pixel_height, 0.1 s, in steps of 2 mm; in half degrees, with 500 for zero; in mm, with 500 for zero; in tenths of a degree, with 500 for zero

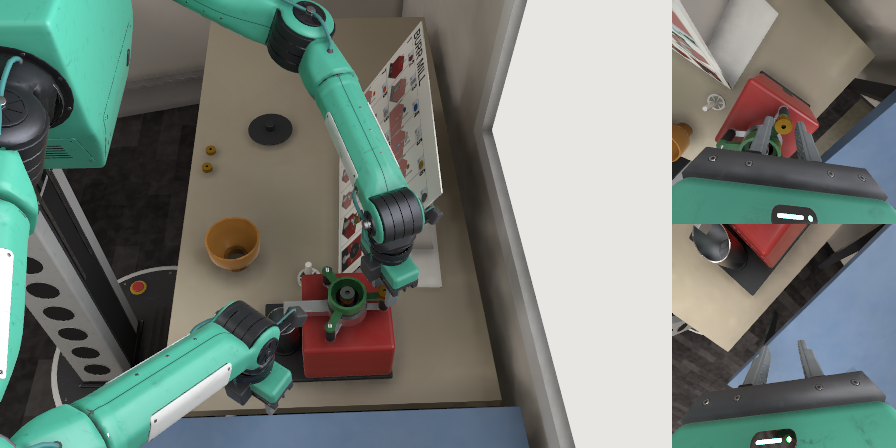R -118 965 392, 0 100 -1, 83 0 -55, 41. L 89 958 586, 0 100 -1, 47 0 -88, 33. Base. Camera 1887, 0 79 61, 100 0 0

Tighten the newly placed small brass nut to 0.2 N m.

R258397461 L384289465500446501500 B500500500
